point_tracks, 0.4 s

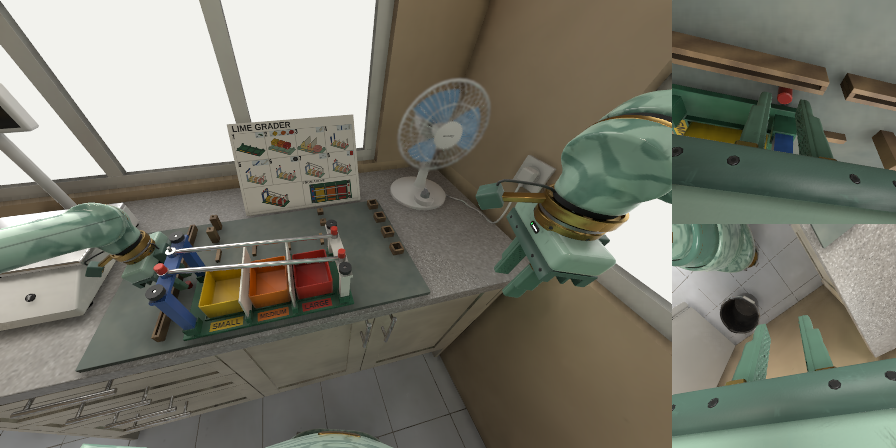R 267 83 345, 0 71 70, 19 -69 70, 31. L -380 138 557, 25 65 72, -22 -68 70, 27. Base. Camera 533, 0 -72 -69
0: (563.7, 220.7, 0.261)
1: (514.5, 291.9, 0.327)
2: (502.6, 263.4, 0.363)
10: (140.3, 251.3, 0.471)
11: (184.6, 270.6, 0.573)
12: (179.8, 286.6, 0.541)
base: (0.000, 0.000, 0.000)

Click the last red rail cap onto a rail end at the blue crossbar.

0: (563.6, 220.6, 0.261)
1: (514.4, 291.9, 0.327)
2: (502.5, 263.4, 0.363)
10: (144.0, 255.6, 0.482)
11: (187.1, 274.2, 0.583)
12: (182.5, 290.0, 0.550)
